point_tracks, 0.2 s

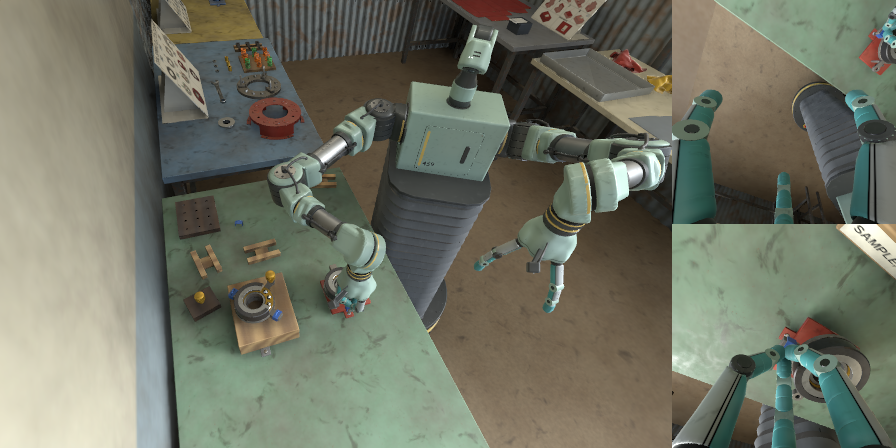R 42 208 959, -7 66 75, -34 -72 60, 0, tips 0 -6 148, 7 5 148, -8 5 147. L 375 97 744, -7 65 75, -99 -16 4, 142, tips 0 82 147, 71 -41 147, -71 -41 147. Base. Camera 928, 7 -65 -75
0: (356.5, 277.5, 0.869)
1: (352.5, 305.7, 0.953)
2: (349.7, 299.1, 0.965)
3: (0.000, -0.006, 0.148)
4: (0.007, 0.005, 0.148)
5: (-0.008, 0.005, 0.147)
10: (549.6, 233.7, 0.654)
11: (479.3, 264.4, 0.748)
12: (559.5, 277.3, 0.741)
13: (0.000, 0.082, 0.147)
14: (0.071, -0.041, 0.147)
15: (-0.071, -0.041, 0.147)
base: (0.000, 0.000, 0.000)

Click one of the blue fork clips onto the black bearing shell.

0: (356.4, 277.1, 0.869)
1: (352.5, 305.2, 0.953)
2: (349.7, 298.7, 0.965)
3: (0.000, -0.001, 0.145)
4: (0.000, 0.000, 0.144)
5: (-0.004, 0.002, 0.145)
10: (549.7, 233.8, 0.654)
11: (479.3, 264.4, 0.748)
12: (559.5, 277.4, 0.741)
